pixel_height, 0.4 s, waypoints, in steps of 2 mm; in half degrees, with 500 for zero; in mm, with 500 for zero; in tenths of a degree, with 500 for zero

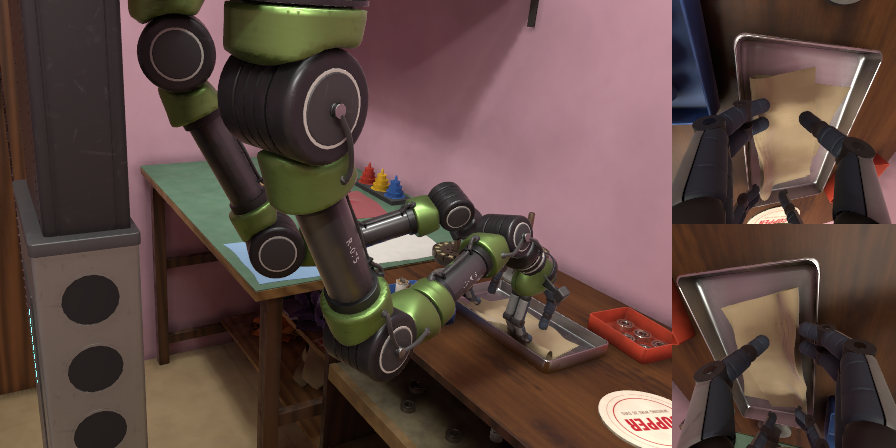R 413 591 1091, 18 98 10, -86 21 -47, 32, tips 0 -25 145, 12 24 146, -12 24 147. L 346 591 1236, 19 98 10, 86 -21 47, 32, tips 0 26 145, 12 -24 146, -12 -24 146. Base. Camera 1445, 2 35 94, 100 -6 0

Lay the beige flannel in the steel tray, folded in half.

R546287471500500500499t500500500i500499500m500500500 L490255466499500501501t500501500i500500500m500500500 B500500500
